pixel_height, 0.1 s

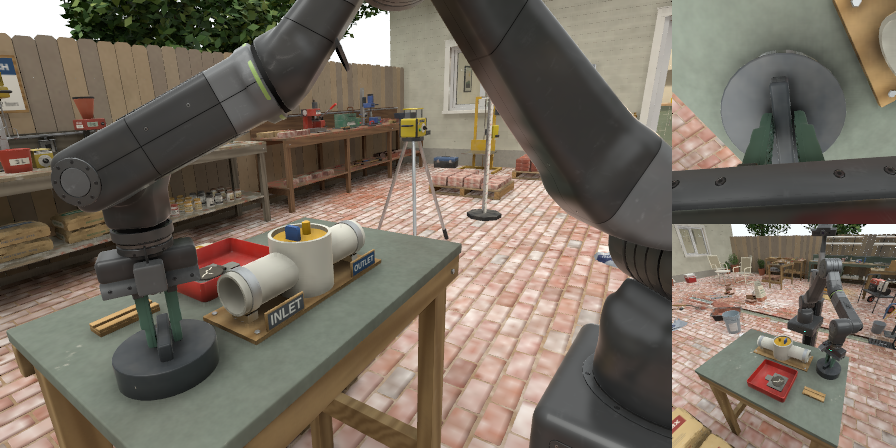R -243 280 457, 0 100 0, 91 0 42, 20. Base. Camera 332, -1 29 96, 100 5 0

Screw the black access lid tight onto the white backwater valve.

R164332052500500500481 B500500500
